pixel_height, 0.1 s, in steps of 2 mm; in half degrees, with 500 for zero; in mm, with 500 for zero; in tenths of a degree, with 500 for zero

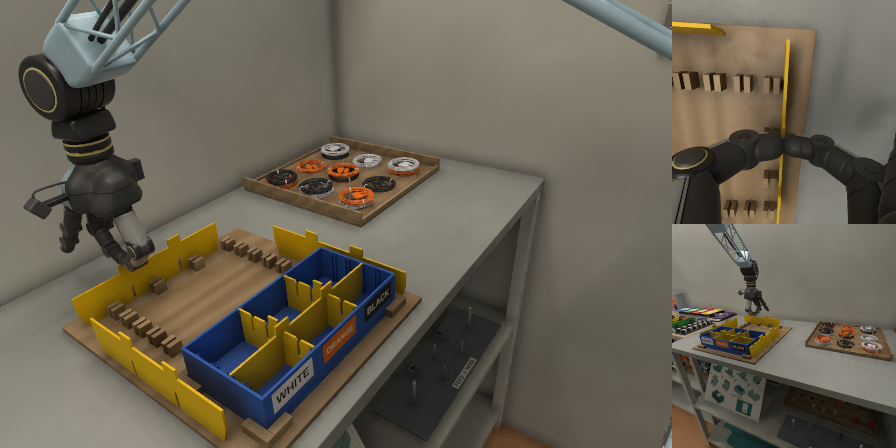R -351 401 627, -1 100 0, -80 -1 60, 0, tips 0 -11 158, 30 119 162, 0 8 160, -30 118 163. Base. Camera 1339, -3 49 87, 100 5 0

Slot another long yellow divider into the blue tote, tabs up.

R125262468t500504498i500501499m500494497r500502497
